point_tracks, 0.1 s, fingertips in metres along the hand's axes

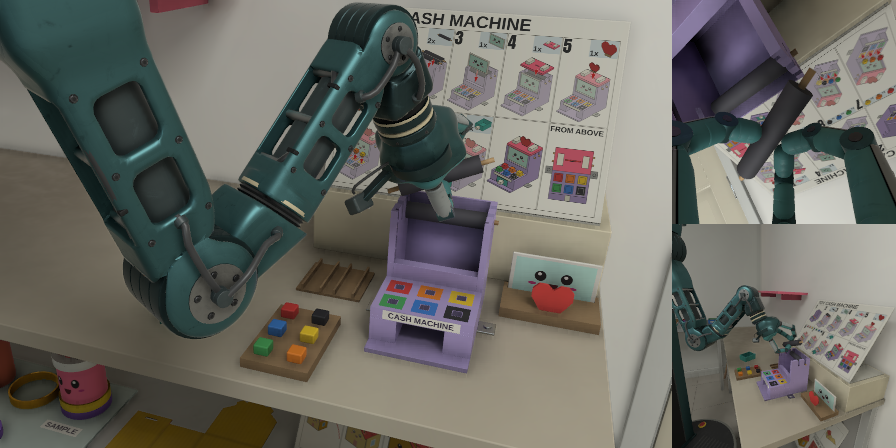R 124 -73 791, 32 12 94, -23 -95 20, 13, tips 0 -31 137, 6 3 137, -6 4 137. Base. Camera 456, 3 -91 -42
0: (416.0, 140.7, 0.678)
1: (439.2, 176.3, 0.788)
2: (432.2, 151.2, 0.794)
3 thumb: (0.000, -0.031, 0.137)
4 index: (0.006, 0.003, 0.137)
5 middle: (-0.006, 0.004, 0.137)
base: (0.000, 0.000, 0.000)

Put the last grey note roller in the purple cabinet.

0: (431.9, 164.4, 0.677)
1: (446.7, 185.9, 0.791)
2: (446.5, 169.6, 0.792)
3 thumb: (0.000, -0.030, 0.137)
4 index: (0.001, 0.000, 0.133)
5 middle: (-0.001, 0.001, 0.133)
